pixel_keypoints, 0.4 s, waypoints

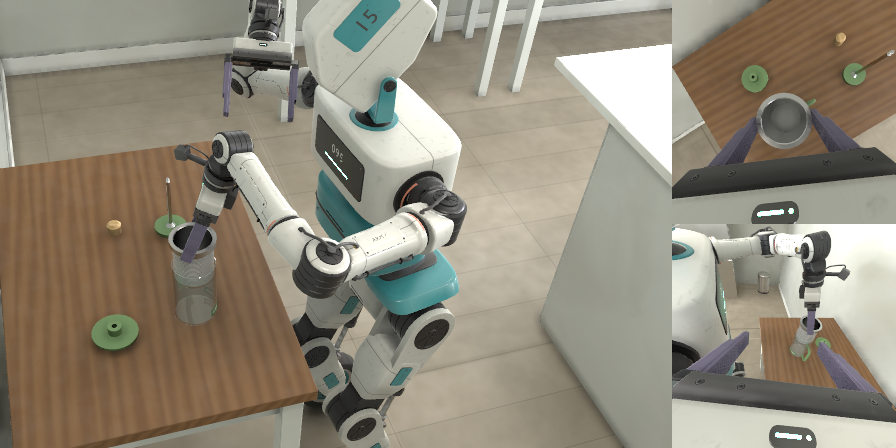R -168 -242 1839, -3 96 -29, -99 -7 -13, 128. L -294 30 1742, -39 67 63, 8 -66 75, 96. Base. Camera 2244, 8 -74 -66

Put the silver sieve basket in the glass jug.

R425259500 L376490521363523518353574523 B500500500
